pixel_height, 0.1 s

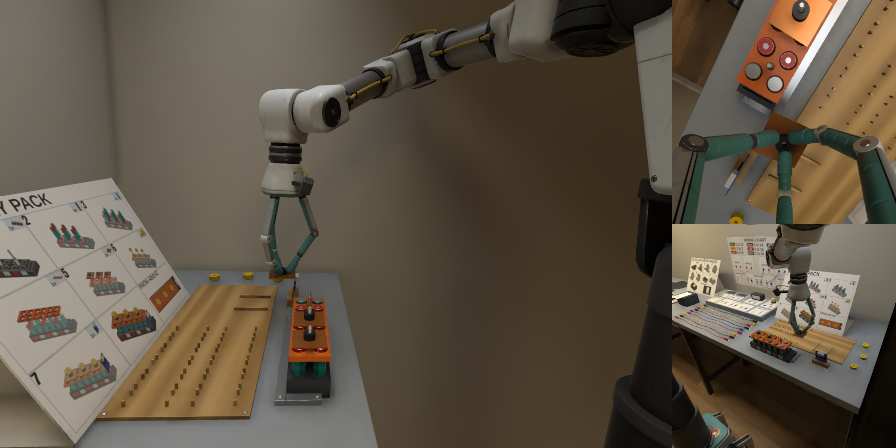R -92 235 677, -1 100 1, -100 -1 -8, 12, tips 0 -12 198, 10 6 198, -11 7 199. Base. Camera 351, 1 21 98, 100 -5 0

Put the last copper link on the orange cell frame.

R298273115499500499488t500510497i485494495m515490494 B500500500
